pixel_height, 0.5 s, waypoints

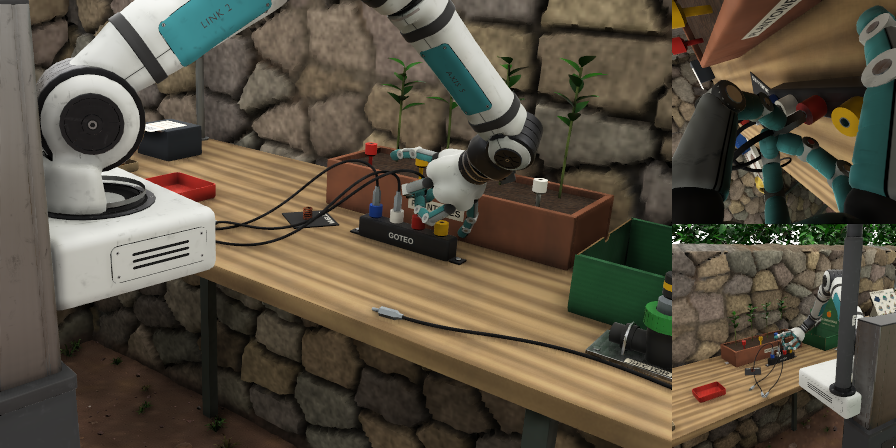R 163 390 1264, -43 61 67, -59 38 -72, 9, tips 0 -10 131, 89 -29 145, -7 9 127, -15 -1 128, -90 -30 145. Base. Camera 476, 1 33 95, 100 -4 0

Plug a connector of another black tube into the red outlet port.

R419202085500500501512t500493501i523493485m515508506r501515505l479494487
